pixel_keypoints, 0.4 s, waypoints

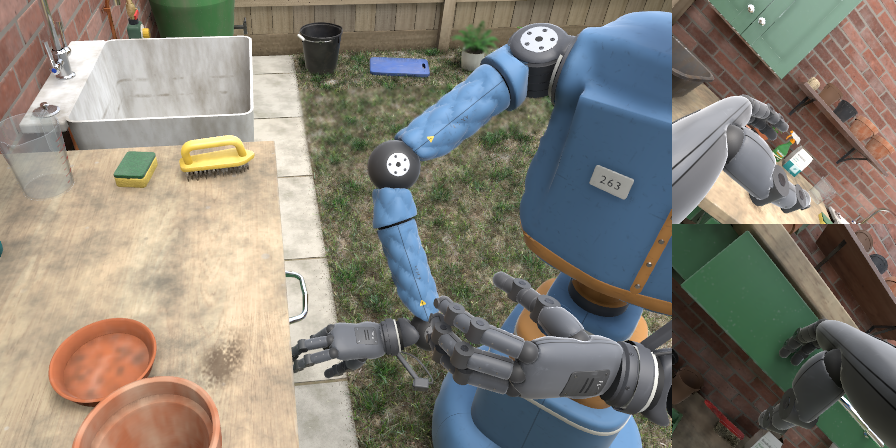R -40 261 997, -72 51 48, -68 -38 -62, 72, tips 17 2 124, 28 90 124, 6 91 124, -13 40 66. L 140 75 543, -62 -51 59, 77 -27 57, 78, tips 16 1 123, 28 -94 124, 6 -94 124, -17 -94 121. Camera 853, 2 -77 -64

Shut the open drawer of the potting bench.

R500677497469725497431705492t500500500i500501500m500508500r500500500 L745733500666587498608637503t500500500i500500500m500500500r500500500
